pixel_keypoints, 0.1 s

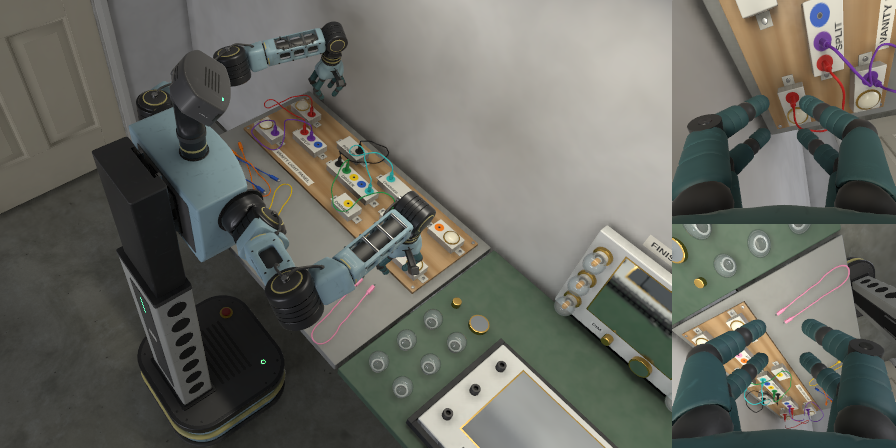R 135 88 1464, -11 50 86, -97 15 -21, 31, tips 19 -24 131, 19 24 131, -19 24 131, -19 -24 131. L -32 -426 1996, -12 51 85, -92 27 -29, 26, tips 19 21 131, 19 -21 131, -19 -22 131, -19 21 131. Base. Camera 1500, 7 -61 -79

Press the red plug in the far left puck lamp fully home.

R567518500569552500545558499t500500500i500501500m500500500r500500500 L493259500481303499498297500t500500500i500500500m500499500r500500500 B503509530
